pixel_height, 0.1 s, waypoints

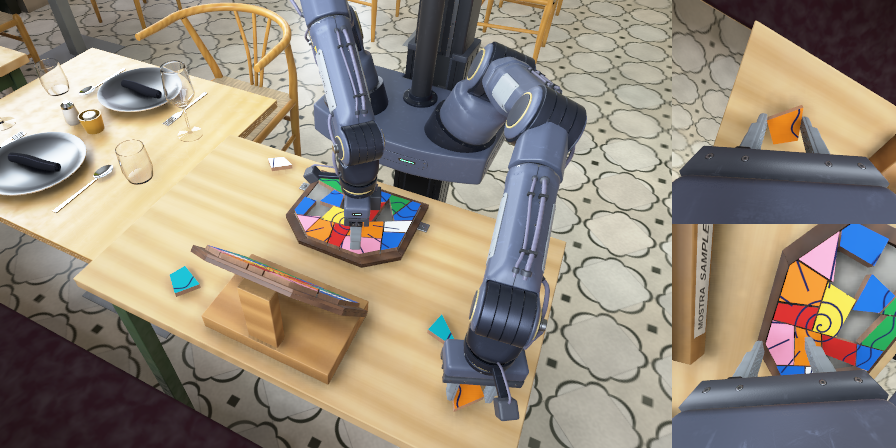R 36 735 680, -1 100 0, 5 0 100, 59. L 206 738 337, 0 100 0, -100 0 8, 48. Base. Camera 789, 0 72 69, 100 1 0

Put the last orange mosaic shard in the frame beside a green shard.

R324197060500407499500 L426318061500570501491 B500500500
